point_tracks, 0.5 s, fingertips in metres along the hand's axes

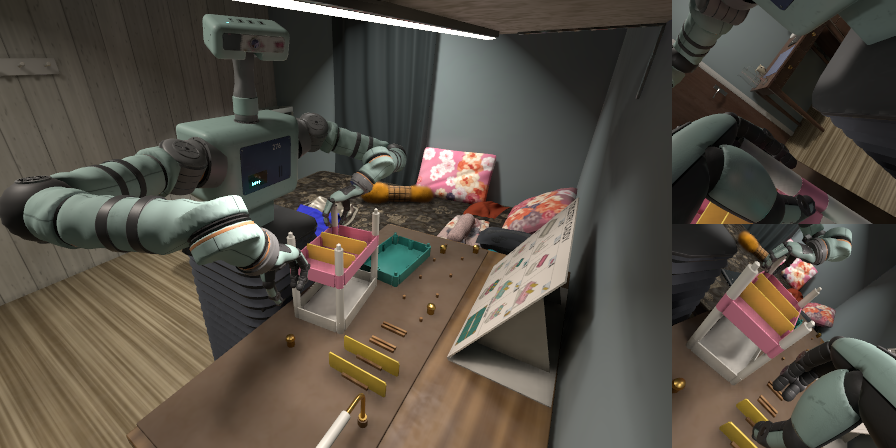R -82 112 548, 7 86 50, 55 -45 70, 30, tips 13 18 104, 18 61 105, 4 61 105. L -3 -4 906, -18 93 32, 83 -3 55, 27, tips 13 -19 105, 18 -59 106, 3 -59 105. Base. Camera 1374, -2 -90 -44
0: (274.6, 228.8, 0.488)
1: (276.2, 299.2, 0.530)
2: (295.7, 281.2, 0.566)
3 thumb: (0.013, 0.018, 0.104)
4 index: (0.018, 0.061, 0.105)
5 middle: (0.004, 0.061, 0.105)
10: (342.0, 179.4, 0.868)
11: (340.9, 221.4, 0.919)
12: (326.7, 221.8, 0.893)
13 thumb: (0.013, -0.019, 0.105)
14 index: (0.018, -0.059, 0.106)
15 middle: (0.003, -0.059, 0.105)
base: (0.000, 0.000, 0.000)

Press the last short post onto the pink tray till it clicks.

0: (275.2, 228.9, 0.487)
1: (276.7, 299.4, 0.530)
2: (296.3, 281.3, 0.565)
10: (341.6, 156.3, 0.839)
11: (341.4, 200.9, 0.892)
12: (325.7, 200.9, 0.864)
13 thumb: (0.013, -0.018, 0.105)
14 index: (0.018, -0.061, 0.105)
15 middle: (0.003, -0.061, 0.106)
